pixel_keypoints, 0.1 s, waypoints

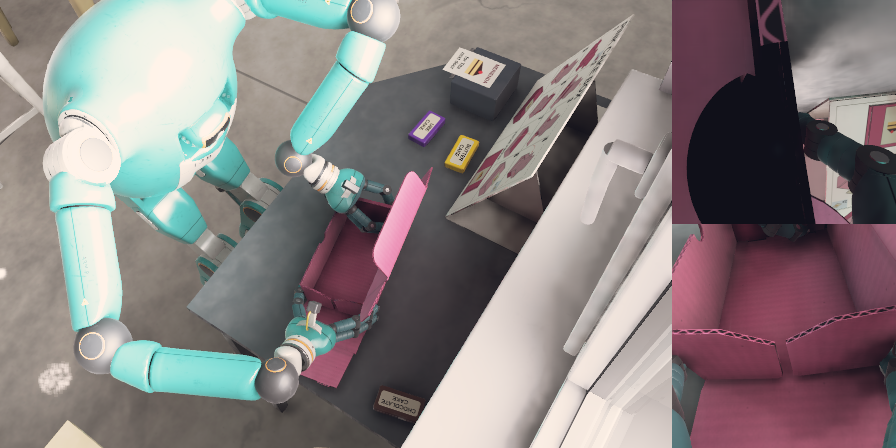R 1 148 1256, 41 -45 79, 91 29 -31, 126, tips 0 -75 145, 12 75 146, -12 76 146. L 112 -11 1330, 83 49 27, 43 -87 24, 6, tips 0 12 145, 12 -13 146, -12 -9 146. Base. Camera 1185, -11 -50 -86

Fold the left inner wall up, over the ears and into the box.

R472670501465596501535633502t500499500i500501500m500501499 L507450508557486505554500506t500493497i500505499m500504499 B500500500
